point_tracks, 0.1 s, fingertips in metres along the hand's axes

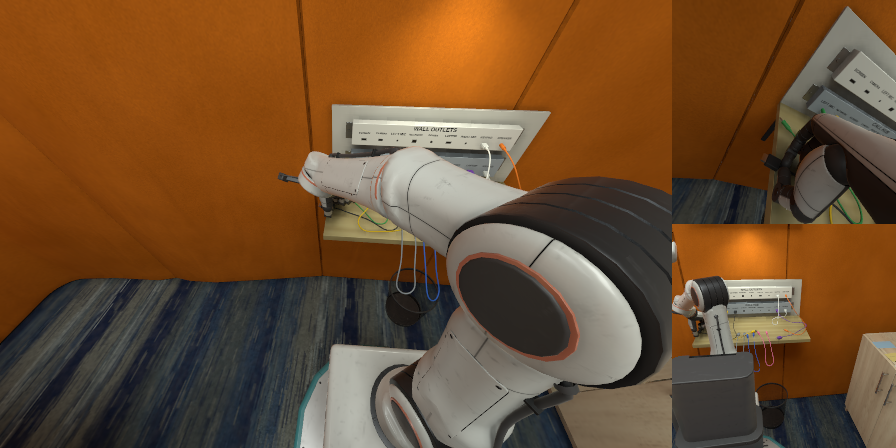R -11 -48 775, -3 63 78, 36 -72 60, 0, tips 25 56 152, 26 78 154, 9 62 93, -14 57 84, -30 58 76. Base. Camera 1418, 0 -67 -74
0: (332.5, 182.3, 0.682)
1: (330.7, 211.0, 0.769)
2: (332.8, 207.1, 0.781)
3 thumb: (0.025, 0.056, 0.152)
4 index: (0.026, 0.078, 0.154)
5 middle: (0.009, 0.062, 0.093)
6 ring: (-0.014, 0.057, 0.084)
7 little: (-0.030, 0.058, 0.076)
base: (0.000, 0.000, 0.000)

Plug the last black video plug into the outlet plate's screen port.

0: (332.5, 182.5, 0.683)
1: (330.8, 211.2, 0.770)
2: (332.9, 207.2, 0.782)
3 thumb: (0.025, 0.056, 0.153)
4 index: (0.026, 0.077, 0.155)
5 middle: (0.009, 0.063, 0.094)
6 ring: (-0.015, 0.059, 0.084)
7 little: (-0.030, 0.057, 0.076)
